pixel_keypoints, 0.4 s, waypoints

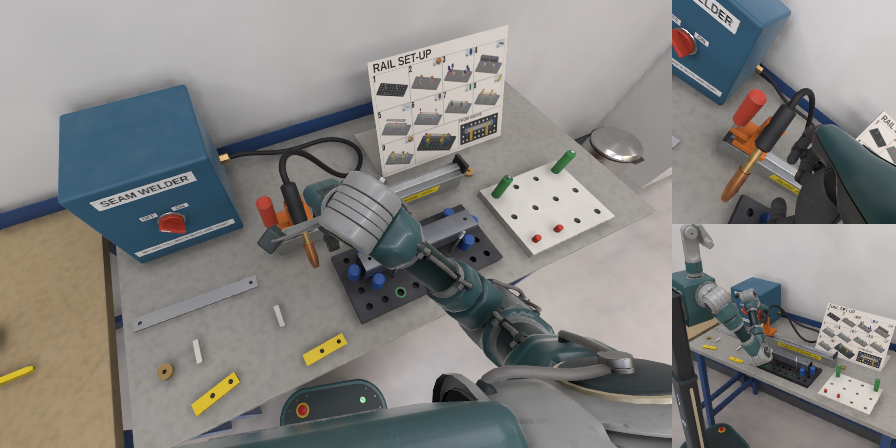R -24 6 557, 1 50 86, -36 -80 47, 26, tips 16 19 106, 16 75 108, 6 43 75, -10 40 66, -21 39 60. Base. Head -9 59. Camera 702, 0 -51 -86

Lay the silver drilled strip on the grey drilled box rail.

R375475461403545470397517467t500500500i500499500m500499500r500500500l500500500 B500500500
